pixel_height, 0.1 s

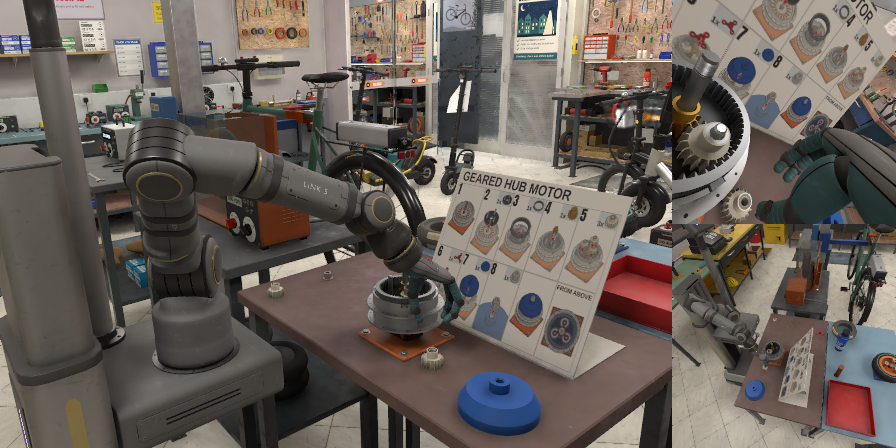R 144 427 856, 0 100 0, 99 0 12, 31, tips 13 17 105, 18 61 106, 3 61 105. Base. Camera 520, -1 29 96, 100 4 0

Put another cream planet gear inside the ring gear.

R432316091500500500500t500500500i500499500m500500500 B500500500
